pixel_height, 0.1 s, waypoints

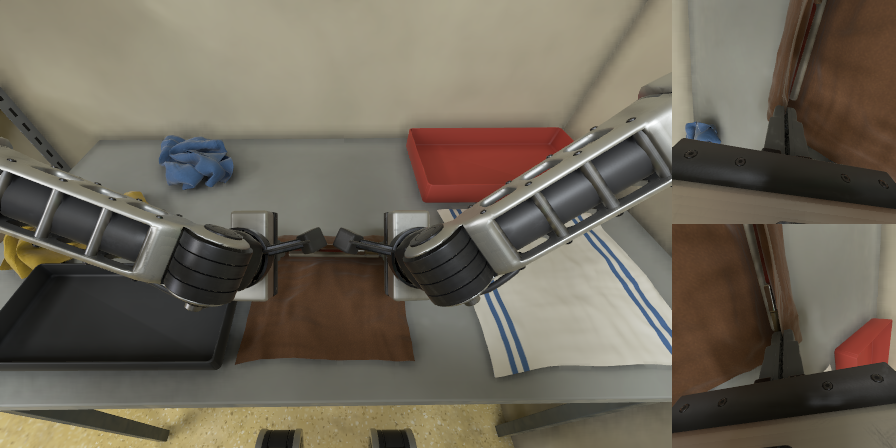R 83 381 279, -9 76 64, -1 -64 77, 2. L -96 381 279, 9 76 64, 1 64 -77, 2. Base. Head 0 49. Camera 418, 0 75 66, 100 0 0

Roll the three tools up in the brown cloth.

R385251034500500500502 L276251035500500500501 B500500500 E500501
